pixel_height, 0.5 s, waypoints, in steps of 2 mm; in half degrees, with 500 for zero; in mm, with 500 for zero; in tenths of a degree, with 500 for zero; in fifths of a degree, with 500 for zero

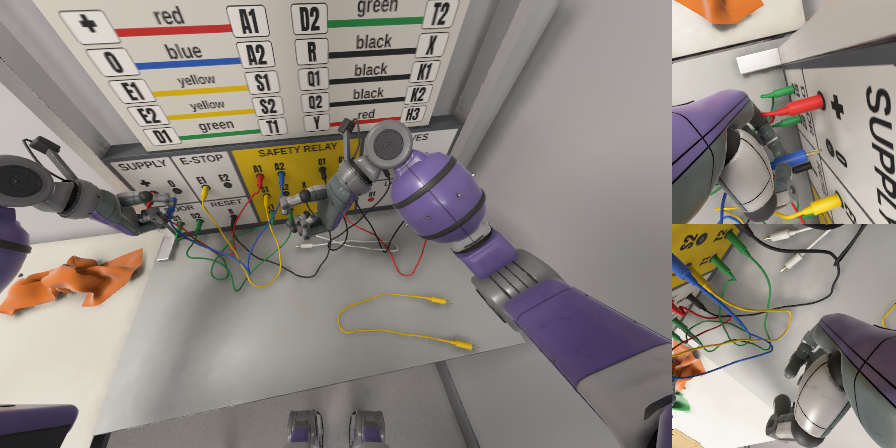R -98 318 256, -93 8 -36, 7 100 5, 11, tips 17 28 106, 17 65 108, 7 44 74, -10 40 66. L -356 372 339, 72 42 55, 45 -89 9, 0, tips 17 -36 106, 18 -57 108, 6 -45 63, -10 -44 56. Base. Head 0 52. Camera 1362, 0 79 62, 100 0 0

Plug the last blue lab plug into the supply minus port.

R281220522500500500501t500500500i500500500m500500500r500500499 L177203495497504500499t503481488i504519487m500500499r500500500 B500500500
